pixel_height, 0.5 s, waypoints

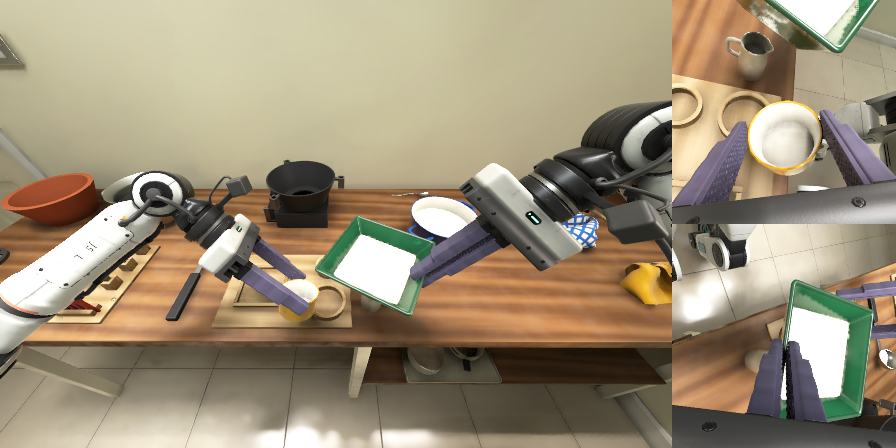R 132 287 203, -61 79 -4, -73 -54 42, 6. L -69 368 225, 67 72 -16, 18 -37 -91, 77. Base. Head 0 42. Camera 489, 0 67 74, 100 0 0

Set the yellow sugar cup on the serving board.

R422272204501500502495 L318284101533514487490 B500500500
